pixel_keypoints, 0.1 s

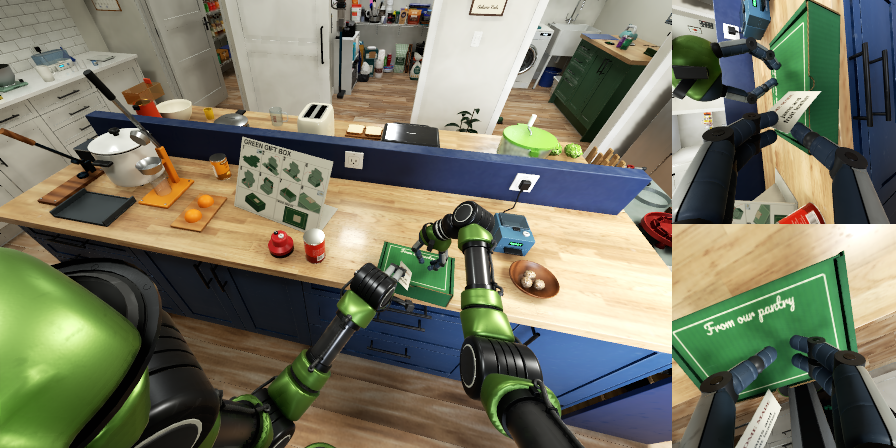R 289 120 867, 3 71 71, 84 37 -40, 14, tips 0 -17 146, 12 15 147, -12 15 147. L 173 153 786, 51 -18 84, -27 90 35, 13, tips 0 16 146, 12 -15 146, -12 -14 146. Base. Head 25 45. Camera 1717, 0 -71 -71

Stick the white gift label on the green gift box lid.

R598526508584560507595566507t500500500i500501500m500500500 L543602500557587502562569498t500500499i500500500m500500500 B500500500 E499500
